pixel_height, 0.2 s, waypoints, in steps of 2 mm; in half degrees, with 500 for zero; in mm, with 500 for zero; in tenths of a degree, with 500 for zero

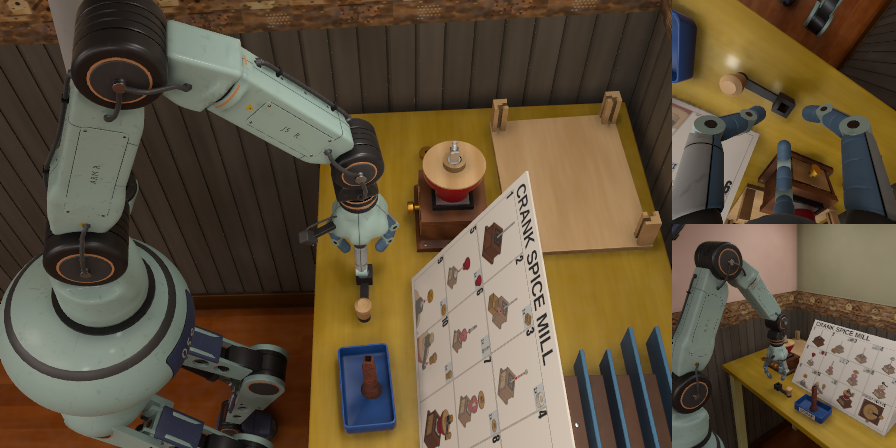R -44 1050 695, -1 100 0, 2 0 100, 49, tips 0 -32 147, 28 16 147, -28 16 147. Base. Camera 1925, -7 81 58, 100 8 0

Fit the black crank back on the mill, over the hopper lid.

R362256433500500500501t500500500i500500500m500500500
